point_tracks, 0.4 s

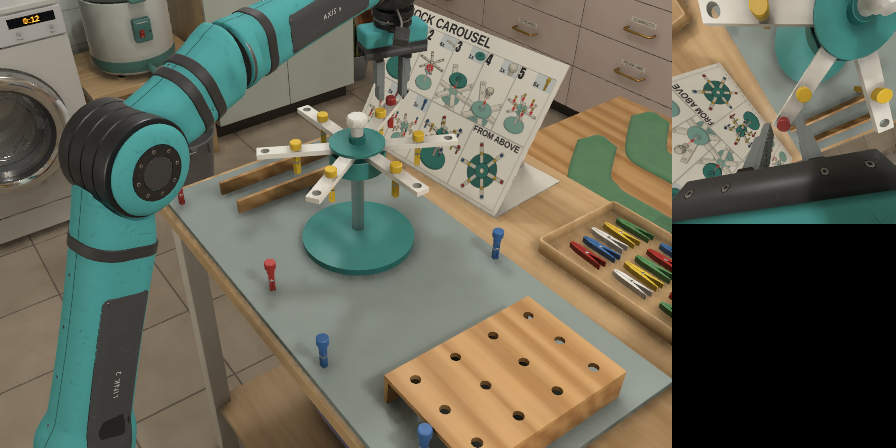R 97 -235 1241, 3 80 61, -95 22 -24, 31. Camera 807, -3 -79 -61
0: (391.4, 23.4, 1.169)
1: (403.5, 86.9, 1.248)
2: (376.4, 91.9, 1.235)

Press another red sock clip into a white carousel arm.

0: (341.6, 10.5, 1.159)
1: (357.7, 75.0, 1.239)
2: (328.2, 80.8, 1.223)
